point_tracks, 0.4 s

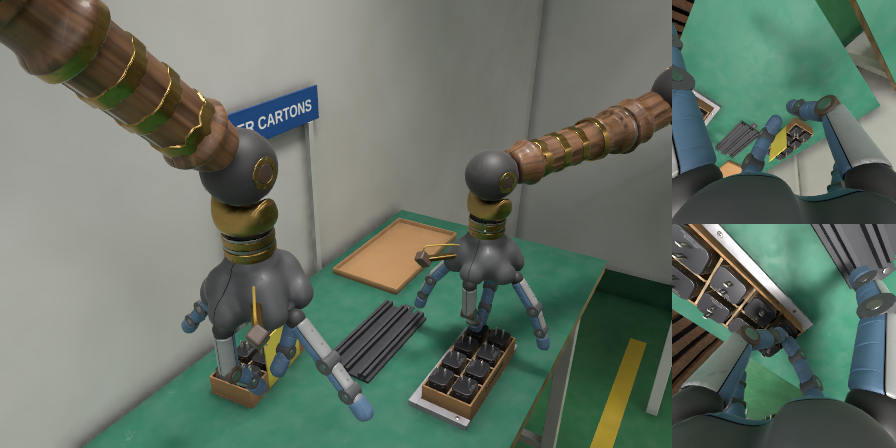R 258 174 1000, 4 89 45, 57 -39 72, 0, tips 0 -10 178, 116 0 177, 0 9 178, -115 0 177. L -87 191 706, 5 89 46, -58 40 -71, 16, tips 0 18 179, 146 0 158, 0 -17 179, -146 0 157. Camera 682, -4 -89 -45
0: (482.4, 262.2, 0.946)
1: (475.2, 322.2, 0.993)
2: (479.5, 316.5, 1.007)
3: (0.000, -0.010, 0.178)
4: (0.116, 0.000, 0.177)
5: (0.000, 0.009, 0.178)
6: (-0.115, 0.000, 0.177)
10: (256.0, 294.4, 0.651)
11: (257.6, 380.7, 0.693)
12: (276.4, 364.1, 0.719)
13: (0.000, 0.018, 0.179)
14: (0.146, 0.000, 0.158)
15: (0.000, -0.017, 0.179)
16: (-0.146, 0.000, 0.157)

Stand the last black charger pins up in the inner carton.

0: (482.5, 256.5, 0.941)
1: (474.4, 318.1, 0.985)
2: (480.2, 310.4, 1.005)
3: (0.000, -0.015, 0.178)
4: (0.119, 0.000, 0.176)
5: (0.000, 0.015, 0.179)
6: (-0.118, 0.000, 0.176)
10: (256.0, 294.4, 0.651)
11: (257.6, 380.6, 0.693)
12: (276.3, 364.1, 0.719)
13: (0.000, 0.019, 0.178)
14: (0.145, 0.000, 0.158)
15: (0.000, -0.018, 0.178)
16: (-0.145, 0.000, 0.158)
